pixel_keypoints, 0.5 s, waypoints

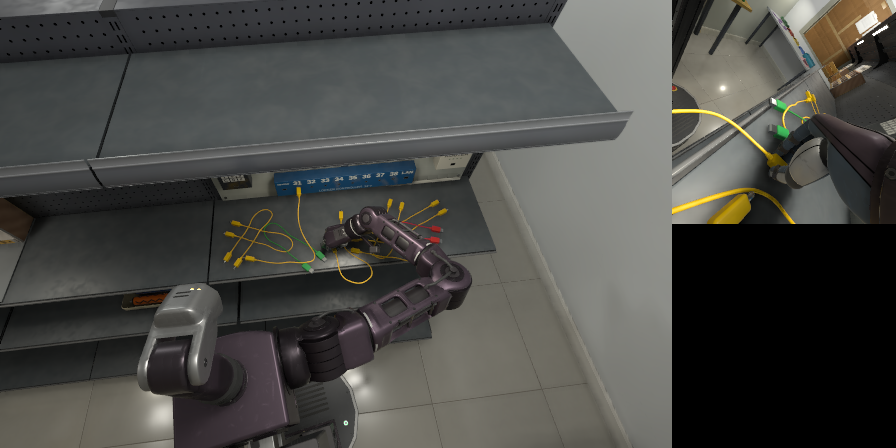R -8 75 1040, -10 36 93, -97 18 -18, 10, tips 12 26 105, 18 48 106, 4 49 105, -11 41 102, -23 43 92. Base. Camera 2001, -1 -50 -87

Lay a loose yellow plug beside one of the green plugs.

R501516501504532503489537499t501490500i499515499m500510500r500518500l500516500 B500500500
